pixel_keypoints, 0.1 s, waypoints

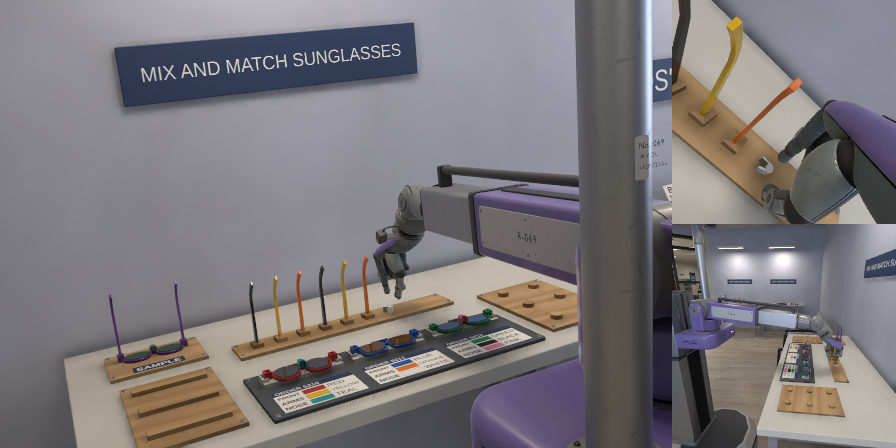R 119 141 1472, 12 97 21, -49 -13 86, 11, tips 15 26 122, 15 69 123, 6 36 87, -8 31 79, -18 32 70. Base. Camera 534, -10 -97 -22

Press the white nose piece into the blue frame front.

R547527511556609512548604512t500500500i500500500m500500500r499500499l500500500 B500500500
